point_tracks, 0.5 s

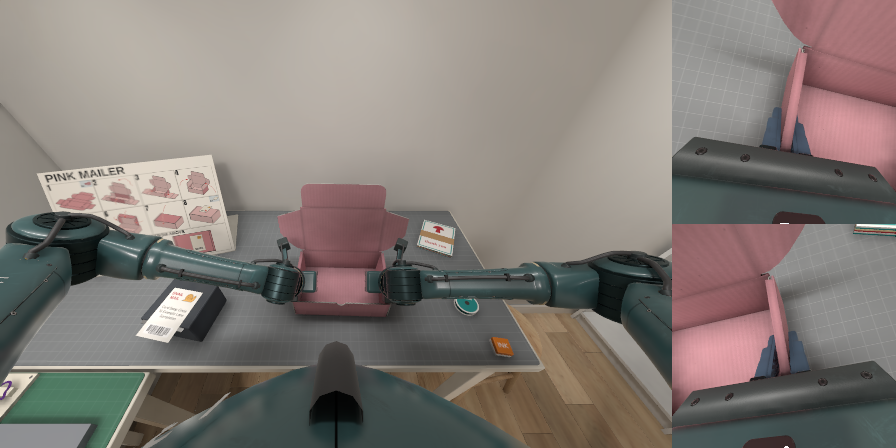R 125 155 612, 1 22 98, 100 2 -1, 14. L -98 154 618, 2 22 98, 100 1 -3, 9. Base. Head 0 42. Camera 1408, 0 -74 -67
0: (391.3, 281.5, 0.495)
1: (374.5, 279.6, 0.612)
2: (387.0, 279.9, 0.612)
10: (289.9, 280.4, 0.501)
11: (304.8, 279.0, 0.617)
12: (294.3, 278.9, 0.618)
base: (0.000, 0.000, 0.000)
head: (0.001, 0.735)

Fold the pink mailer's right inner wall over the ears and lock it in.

0: (391.8, 281.9, 0.498)
1: (377.0, 279.7, 0.615)
2: (386.5, 279.9, 0.615)
10: (289.9, 282.9, 0.505)
11: (304.3, 279.9, 0.622)
12: (294.8, 279.8, 0.623)
head: (0.001, 0.733)
